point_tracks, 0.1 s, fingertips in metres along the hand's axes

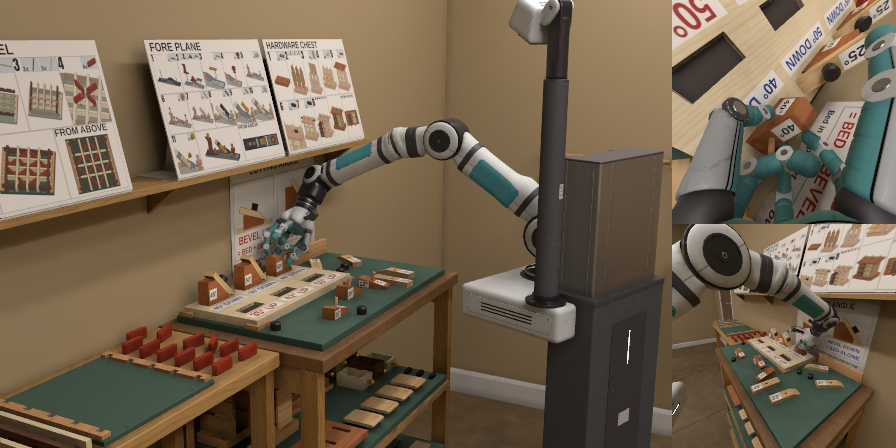R -150 92 2257, -40 86 -33, -83 -18 53, 45, tips 0 -30 147, 110 -35 131, 18 25 146, -18 25 146, 20 6 93. Base. Camera 1473, 0 -98 -22
0: (297.9, 219.0, 2.296)
1: (289.2, 259.4, 2.239)
2: (270.1, 254.5, 2.274)
3 thumb: (0.000, -0.030, 0.147)
4 index: (0.110, -0.035, 0.131)
5 middle: (0.018, 0.025, 0.146)
6 ring: (-0.018, 0.025, 0.146)
7 little: (0.020, 0.006, 0.093)
base: (0.000, 0.000, 0.000)

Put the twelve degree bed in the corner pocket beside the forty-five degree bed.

0: (300.2, 215.0, 2.302)
1: (291.4, 255.1, 2.245)
2: (272.3, 250.3, 2.281)
3 thumb: (0.000, -0.031, 0.146)
4 index: (0.111, -0.036, 0.129)
5 middle: (0.019, 0.025, 0.146)
6 ring: (-0.018, 0.025, 0.147)
